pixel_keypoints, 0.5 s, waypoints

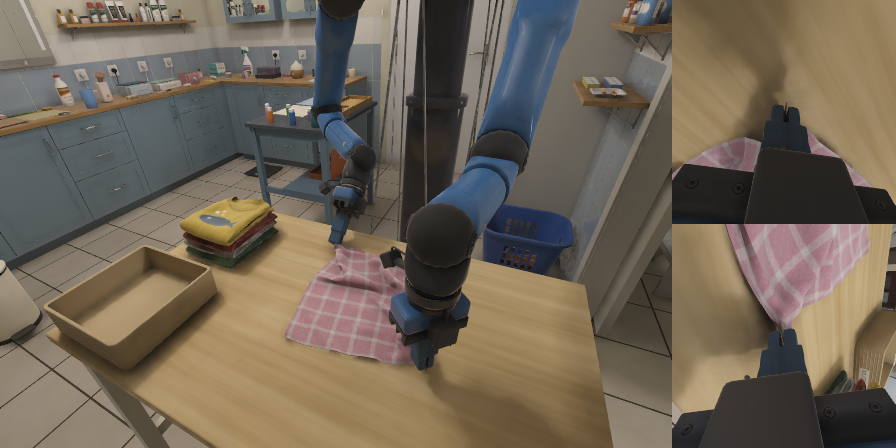R 0 38 806, -31 93 -20, -34 -30 -89, 3. L 131 201 494, 5 85 53, -95 20 -23, 3. Base. Camera 1284, -5 -85 -53

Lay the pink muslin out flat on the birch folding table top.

R513455499500523503496518495 L598611500577701495593694498 B500500500
